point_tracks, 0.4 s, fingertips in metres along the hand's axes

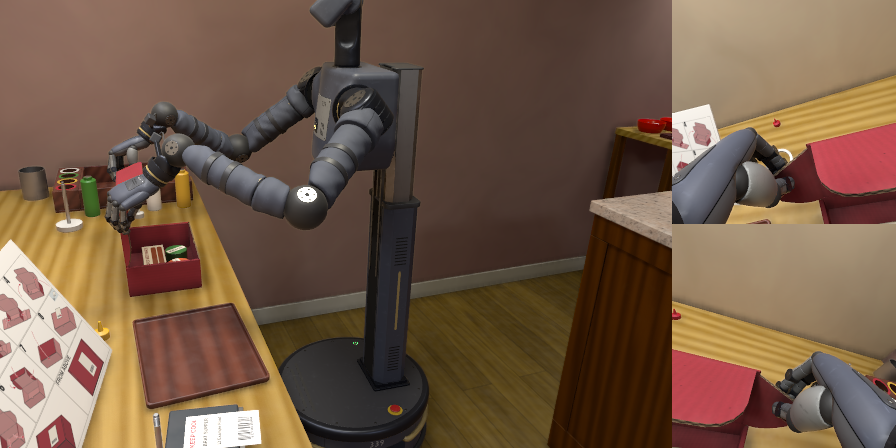R -598 -119 1582, -6 100 6, -99 -5 -13, 0, tips 16 40 124, 25 52 125, 5 52 124, -13 51 123, -27 51 109. L -486 -2 1299, -25 80 55, 83 -12 54, 0, tips 14 -42 124, 18 -54 125, 5 -54 125, -13 -52 122, -28 -52 110. Base. Camera 1480, 2 -93 -37
0: (123.0, 137.4, 1.575)
1: (125.2, 180.8, 1.583)
2: (117.8, 180.3, 1.581)
3 thumb: (0.016, 0.040, 0.124)
4 index: (0.025, 0.052, 0.125)
5 middle: (0.005, 0.052, 0.124)
6 ring: (-0.013, 0.051, 0.123)
7 little: (-0.027, 0.051, 0.109)
10: (125.6, 178.1, 1.233)
11: (127.8, 221.4, 1.304)
12: (118.8, 222.5, 1.293)
13 thumb: (0.014, -0.042, 0.124)
14 index: (0.018, -0.054, 0.125)
15 middle: (0.005, -0.054, 0.125)
16 ring: (-0.013, -0.052, 0.122)
17 little: (-0.028, -0.052, 0.110)
base: (0.000, 0.000, 0.000)

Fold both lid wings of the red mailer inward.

0: (132.4, 138.0, 1.567)
1: (130.3, 181.4, 1.576)
2: (123.8, 180.3, 1.579)
3 thumb: (0.020, 0.074, 0.106)
4 index: (0.019, 0.035, 0.117)
5 middle: (0.005, 0.046, 0.120)
6 ring: (-0.012, 0.043, 0.119)
7 little: (-0.027, 0.050, 0.109)
10: (137.0, 174.8, 1.254)
11: (133.8, 218.7, 1.319)
12: (126.0, 220.5, 1.303)
13 thumb: (0.020, -0.074, 0.106)
14 index: (0.020, -0.036, 0.117)
15 middle: (0.005, -0.046, 0.121)
16 ring: (-0.012, -0.046, 0.119)
